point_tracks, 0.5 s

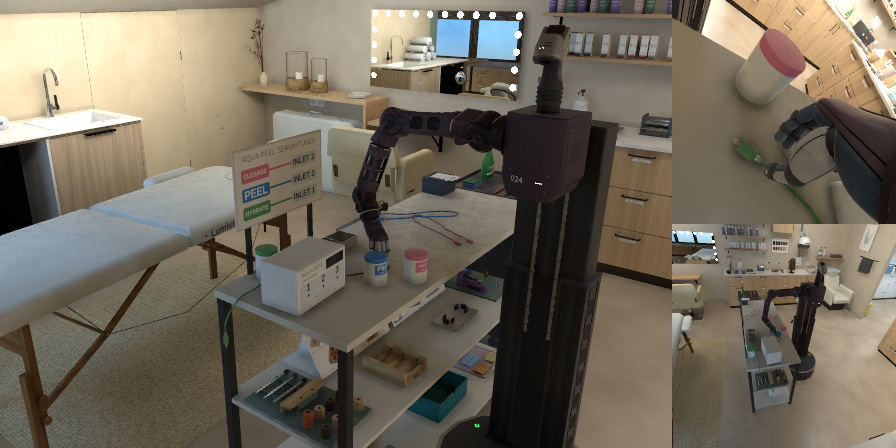R 141 101 1983, -2 94 35, 43 32 -84, 25, tips 13 20 105, 20 59 105, 5 58 105, -8 33 55, -18 32 50. Base. Camera 1713, 0 -94 -35
0: (380.2, 219.3, 1.941)
1: (375.1, 251.5, 2.002)
2: (381.9, 256.5, 1.963)
3: (0.013, 0.020, 0.105)
4: (0.020, 0.059, 0.105)
5: (0.005, 0.058, 0.105)
6: (-0.008, 0.033, 0.055)
7: (-0.018, 0.032, 0.050)
base: (0.000, 0.000, 0.000)

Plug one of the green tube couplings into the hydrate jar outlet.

0: (384.3, 231.9, 1.960)
1: (378.3, 263.5, 2.019)
2: (384.5, 268.8, 1.980)
3: (0.013, 0.021, 0.105)
